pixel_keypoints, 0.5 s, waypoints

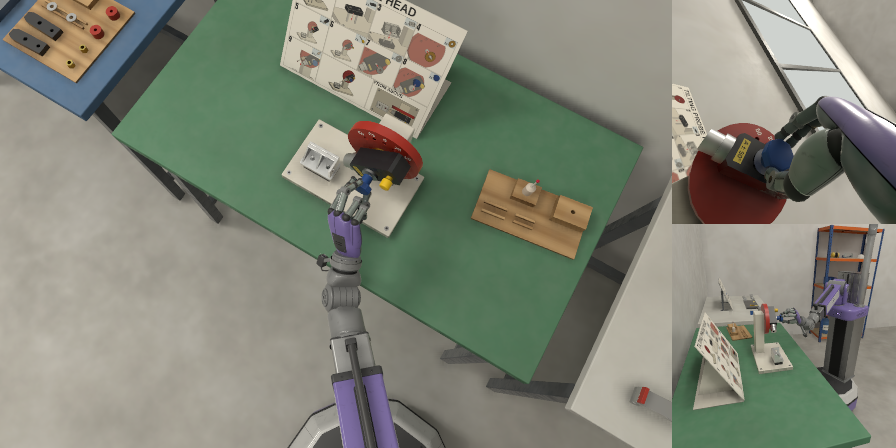R 50 -70 1045, 51 -83 23, -48 -50 -73, 35, tips 15 23 122, 24 72 123, 6 72 122, -9 31 77, -18 32 69. Base. Camera 1201, -1 -27 -96

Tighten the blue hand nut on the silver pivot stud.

R493519498524453498523442500t501512497i499490499m500494499r500498493l502498492
